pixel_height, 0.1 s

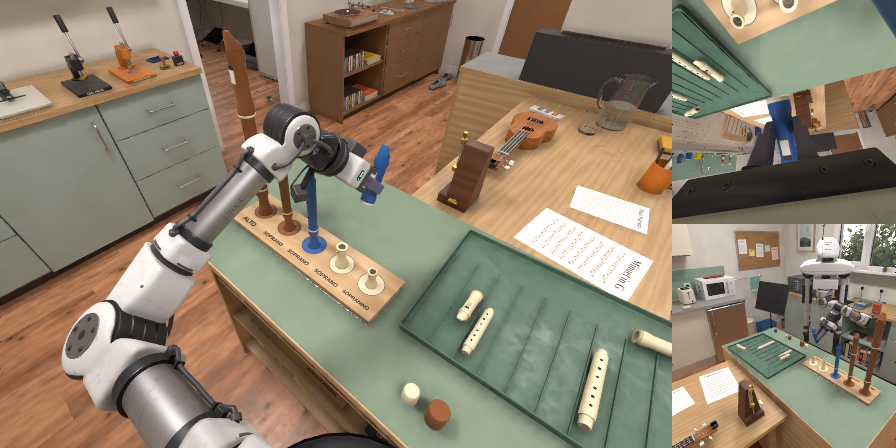R 69 389 524, 60 71 38, -60 9 79, 25. Base. Camera 646, 0 69 73, 100 0 0

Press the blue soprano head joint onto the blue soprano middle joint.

R348172280513501488476 B500500500
